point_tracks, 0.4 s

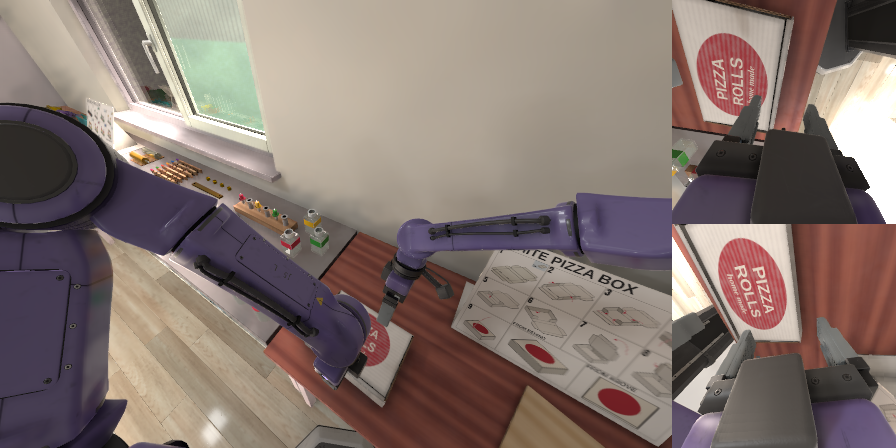R 140 207 564, -14 85 52, 56 -36 74, 89. L 13 295 469, 4 70 71, -58 60 -56, 62. Base. Camera 666, 0 -74 -68
0: (404.7, 270.1, 0.502)
1: (381.6, 320.0, 0.523)
2: (398.1, 292.4, 0.604)
10: (339.5, 346.3, 0.384)
11: (329.5, 383.5, 0.447)
12: (351.6, 346.1, 0.492)
base: (0.000, 0.000, 0.000)

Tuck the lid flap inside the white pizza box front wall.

0: (407.6, 260.9, 0.487)
1: (383.4, 313.7, 0.505)
2: (400.7, 285.3, 0.590)
10: (327.3, 346.8, 0.365)
11: (310.5, 397.9, 0.412)
12: (344.5, 343.8, 0.480)
